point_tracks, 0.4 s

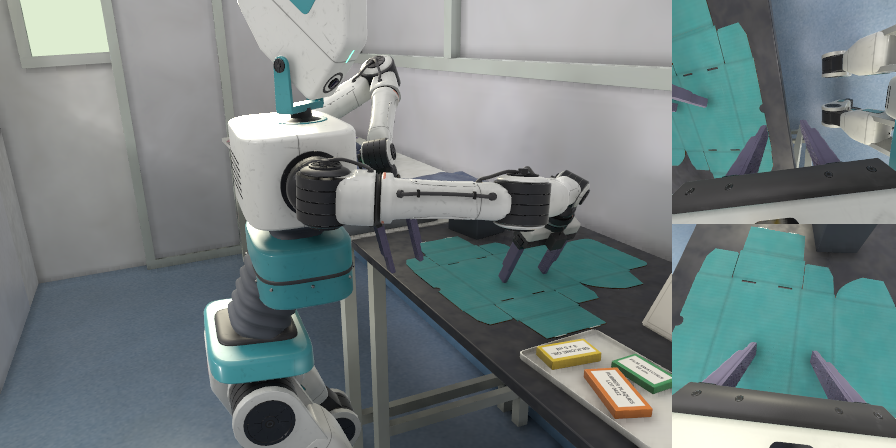R 439 111 1317, -12 70 70, 94 -16 31, 100. L 155 83 1277, 26 89 38, -91 36 -22, 60. Base. Camera 575, -5 -94 -32
0: (542.5, 235.1, 1.233)
1: (501.5, 275.2, 1.299)
2: (544.3, 265.8, 1.336)
10: (391.8, 212.4, 1.231)
11: (388.0, 266.5, 1.269)
12: (419.1, 253.1, 1.286)
base: (0.000, 0.000, 0.000)

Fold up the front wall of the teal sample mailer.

0: (528.5, 242.7, 1.226)
1: (488.1, 282.7, 1.292)
2: (531.6, 272.9, 1.329)
10: (391.6, 220.1, 1.238)
11: (387.9, 273.7, 1.275)
12: (418.8, 260.3, 1.293)
